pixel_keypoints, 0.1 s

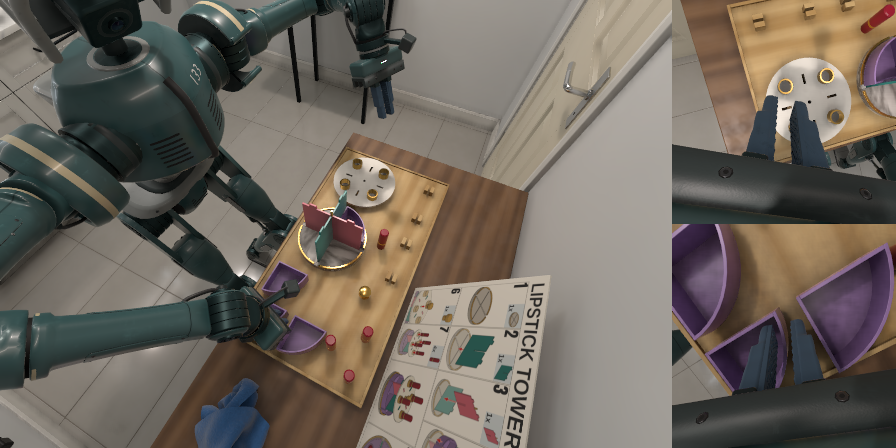R -119 198 641, 19 32 93, 70 62 -36, 14. L 116 -264 719, 28 77 57, -80 52 -30, 14. Base. Camera 701, 0 -50 -86

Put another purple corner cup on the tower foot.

R419637515439631512448649512 L538247500 B500500500
